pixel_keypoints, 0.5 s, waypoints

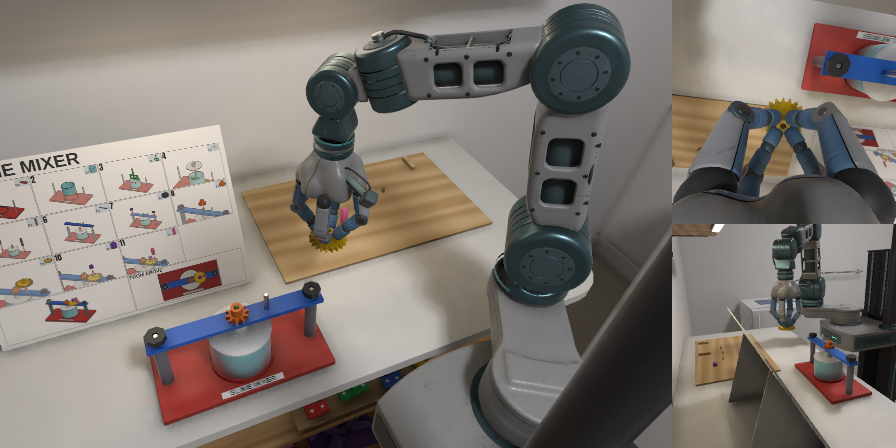R -14 9 842, -6 74 67, -97 -19 12, 13, tips 0 -17 156, 16 0 156, 0 14 155, -15 0 156. Base. Camera 736, 6 -74 -66

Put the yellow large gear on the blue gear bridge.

R436461349444558365432554363t500509496i484500491m500487493r516500491 B500500500
